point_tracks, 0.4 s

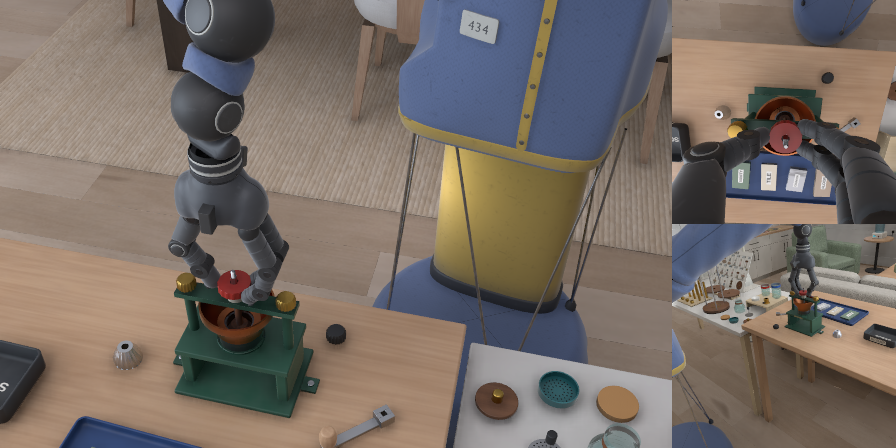R -132 70 1020, 1 74 67, 97 16 -20, 33, tips 0 -29 176, 15 27 178, -15 27 178. Camera 925, 0 -74 -67
0: (221.4, 206.4, 0.940)
1: (211.9, 274.1, 1.025)
2: (251.3, 281.5, 1.015)
3: (0.000, -0.029, 0.176)
4: (0.015, 0.027, 0.178)
5: (-0.015, 0.027, 0.178)

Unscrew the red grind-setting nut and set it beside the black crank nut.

0: (222.2, 207.2, 0.937)
1: (217.7, 284.2, 1.011)
2: (245.4, 273.2, 1.025)
3: (0.000, -0.016, 0.172)
4: (0.015, 0.017, 0.175)
5: (-0.015, 0.017, 0.175)
